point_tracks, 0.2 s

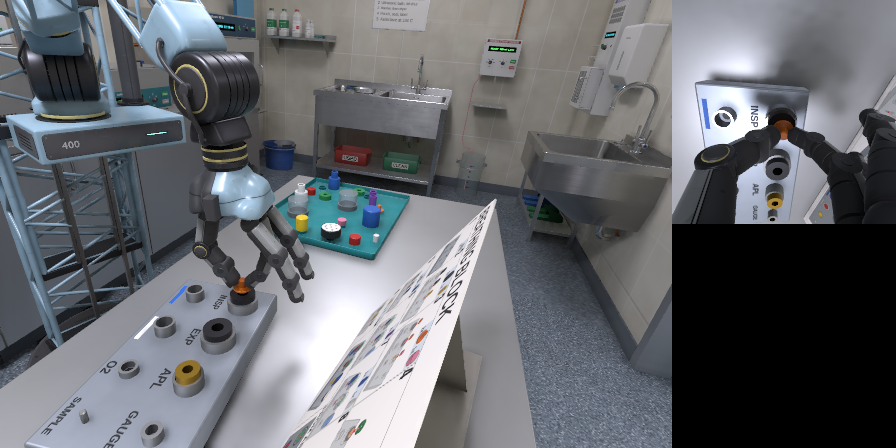R -148 79 587, 1 91 42, 99 6 -15, 7, tips 0 -16 176, 30 97 176, 0 14 178, -30 95 176. Base. Camera 439, 6 -90 -43
0: (231.0, 202.1, 0.536)
1: (232.6, 272.7, 0.589)
2: (248.9, 274.1, 0.585)
3: (0.000, -0.016, 0.176)
4: (0.030, 0.097, 0.176)
5: (0.000, 0.014, 0.178)
6: (-0.030, 0.095, 0.176)
base: (0.000, 0.000, 0.000)

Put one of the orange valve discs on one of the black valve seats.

0: (231.2, 205.4, 0.538)
1: (234.8, 275.7, 0.590)
2: (247.0, 276.7, 0.588)
3: (0.000, -0.010, 0.173)
4: (0.030, 0.098, 0.176)
5: (0.000, 0.003, 0.174)
6: (-0.030, 0.096, 0.176)
